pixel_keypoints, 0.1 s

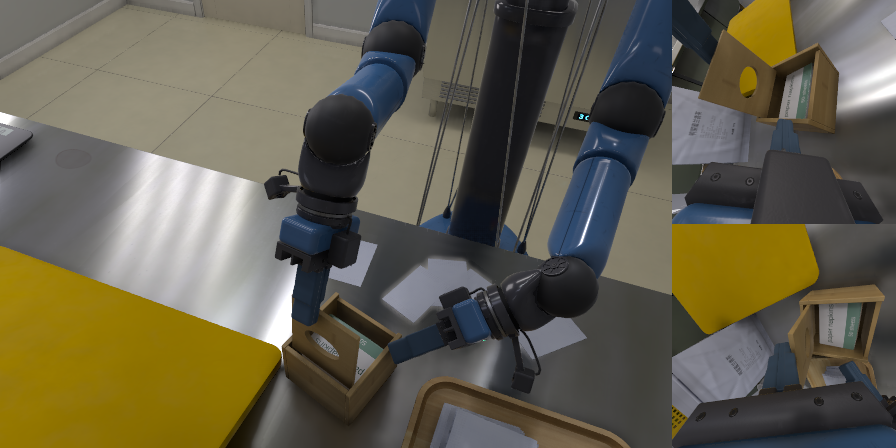R -37 106 627, -19 93 31, 55 -16 82, 0. L 86 170 693, -86 42 29, 39 18 90, 0. Camera 1559, 0 -70 -71

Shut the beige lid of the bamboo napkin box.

R501482537478620532489611537 L645640504565690504561691504
